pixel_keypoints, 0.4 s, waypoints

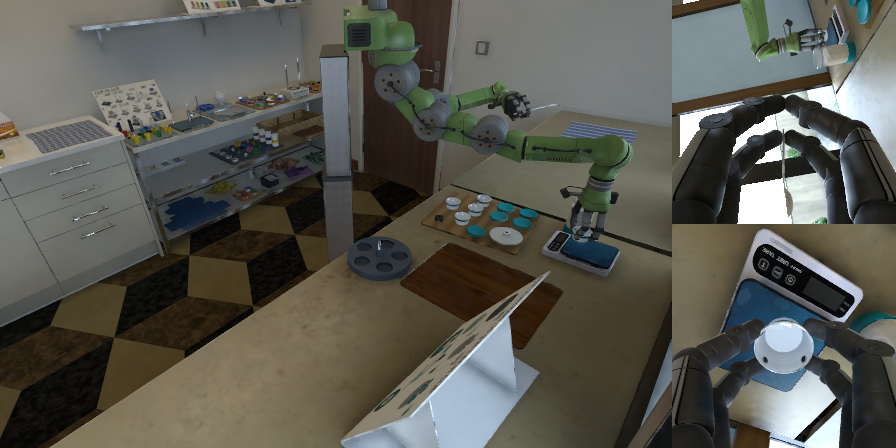R 733 23 1162, 4 84 54, 24 -53 81, 32, tips 19 -24 146, 18 24 146, -18 24 146, -18 -24 146. L 736 -442 1539, 6 57 -82, 26 78 57, 0, tips 18 7 146, 18 -6 146, -18 -7 146, -18 7 146. Base. Camera 759, -5 -84 -54

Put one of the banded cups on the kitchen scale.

R756458501745516507741506496t500506499i500492498m500492498r500508498 L672317500685335500685328500t500499499i500503499m500505498r500496498 B500500500
